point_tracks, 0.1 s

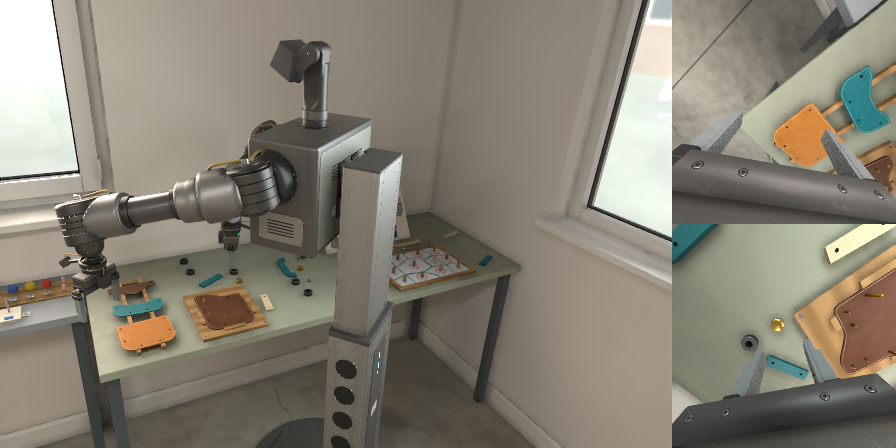R -366 132 1821, -4 91 41, 11 41 -91, 52. L -667 234 1451, -5 91 41, 39 -36 85, 110. Base. Camera 970, 5 -91 -41
0: (230.6, 229.5, 1.772)
1: (232.7, 255.4, 1.854)
2: (231.2, 265.1, 1.788)
10: (93.2, 268.6, 1.402)
11: (116.5, 294.9, 1.506)
12: (80.4, 317.6, 1.396)
base: (0.000, 0.000, 0.000)

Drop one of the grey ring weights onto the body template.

0: (211.9, 226.7, 1.789)
1: (213.7, 252.5, 1.870)
2: (213.1, 262.0, 1.805)
10: (93.2, 268.6, 1.402)
11: (116.5, 294.8, 1.506)
12: (80.5, 317.5, 1.396)
